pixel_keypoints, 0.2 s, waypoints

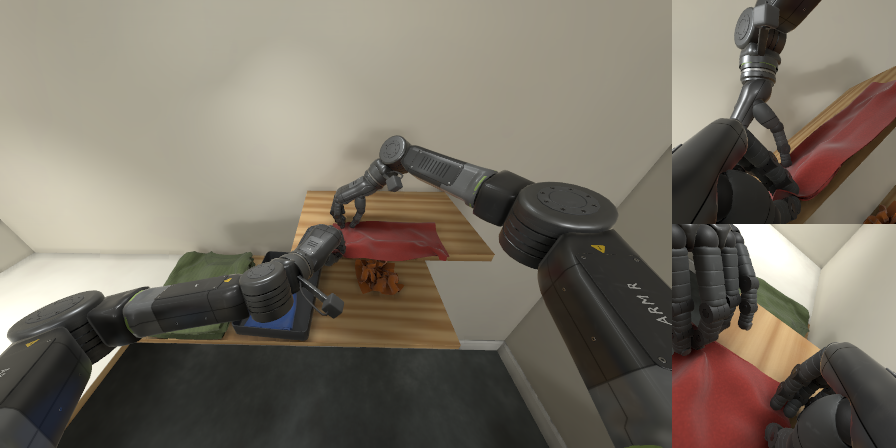R 31 -1 623, -5 81 58, -100 -9 3, 12, tips 14 33 124, 21 59 125, 4 60 125, -12 58 122, -28 60 110. L 11 64 533, 34 27 90, -37 92 -13, 0, tips 13 -36 124, 18 -49 125, 4 -50 125, -12 -47 122, -27 -79 109. Base. Head 0 35. Camera 707, 0 -81 -58

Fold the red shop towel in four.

R514441504514501503506499503t501505500i500496500m500495500r500494500l500493499 L483524501502544501505533501t504481493i501512495m500504498r500499500l500501500 B500500500
